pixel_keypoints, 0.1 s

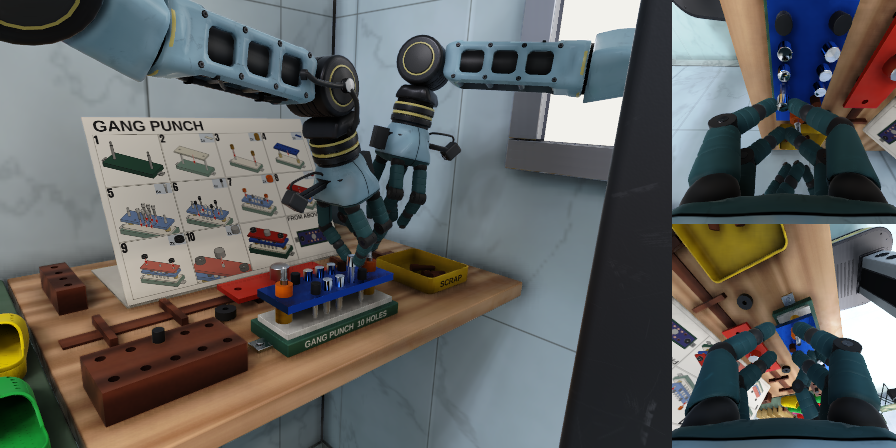R 78 -15 687, -22 96 18, 32 25 -92, 17, tips 19 -16 131, 19 17 131, -19 17 131, -19 -16 131. L 33 33 621, 23 86 46, -66 -21 72, 8, tips 18 11 130, 19 -13 130, -19 -4 130, -19 7 130. Base. Camera 295, 3 -97 -25

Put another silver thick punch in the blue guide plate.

R570366500544480503556489497t500500500i500499500m500499500r500501500 L503434507518548502528553511t500489496i500518492m500518490r500482491 B500500500
